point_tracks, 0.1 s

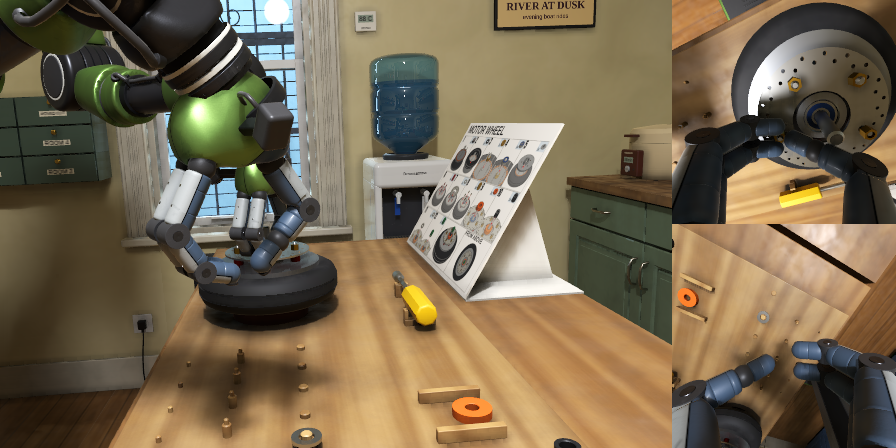R -71 41 428, 4 98 18, -81 14 -58, 16, tips 0 -17 130, 12 16 131, -12 16 131. L -94 43 765, 4 98 18, 38 -18 91, 0, tips 0 9 129, 12 -8 130, -12 -7 130. Base. Camera 284, -4 -98 -18
0: (229.8, 117.0, 0.406)
1: (262.2, 272.0, 0.439)
2: (220.0, 281.1, 0.418)
3: (0.000, -0.017, 0.130)
4: (0.012, 0.016, 0.131)
5: (-0.012, 0.016, 0.131)
10: (260.7, 167.0, 0.743)
11: (269.8, 253.1, 0.774)
12: (262.7, 256.5, 0.756)
13: (0.000, 0.009, 0.129)
14: (0.012, -0.008, 0.130)
15: (-0.012, -0.007, 0.130)
base: (0.000, 0.000, 0.000)

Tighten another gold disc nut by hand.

0: (230.4, 117.3, 0.406)
1: (263.0, 272.3, 0.439)
2: (220.0, 281.6, 0.418)
4: (0.012, 0.015, 0.131)
10: (261.7, 169.0, 0.743)
11: (272.9, 255.4, 0.772)
12: (261.5, 258.3, 0.758)
13: (0.000, 0.002, 0.125)
14: (0.012, -0.004, 0.128)
15: (-0.012, -0.003, 0.128)
